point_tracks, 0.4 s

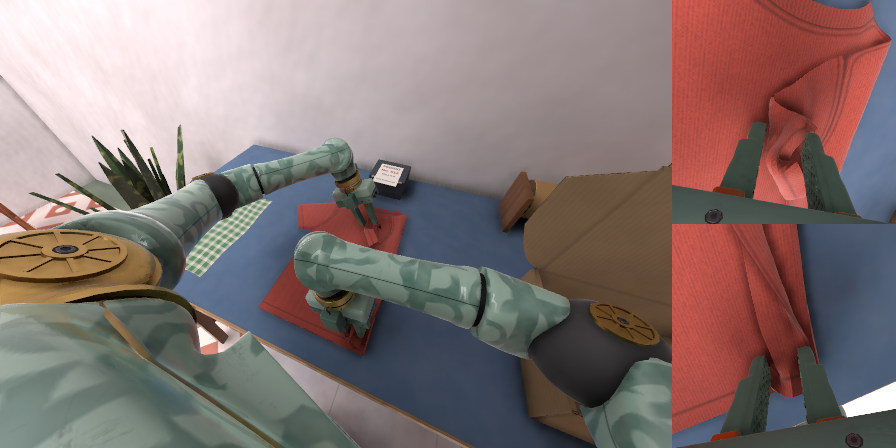R 34 207 449, 27 75 60, 88 7 -48, 24. L 93 -11 654, 44 74 50, 81 -9 -58, 30. Base. Head 39 46. Camera 1297, 0 -70 -72
0: (336.3, 292.7, 0.376)
1: (342.3, 323.3, 0.459)
2: (362.2, 329.7, 0.438)
10: (350.2, 185.3, 0.594)
11: (374.8, 218.5, 0.640)
12: (359.4, 220.2, 0.669)
base: (0.000, 0.000, 0.000)
head: (0.678, 0.801)

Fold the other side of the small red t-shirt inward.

0: (334.1, 290.1, 0.374)
1: (337.0, 320.3, 0.459)
2: (360.6, 328.2, 0.436)
10: (346.9, 182.8, 0.593)
11: (373.4, 216.1, 0.636)
12: (355.1, 218.2, 0.671)
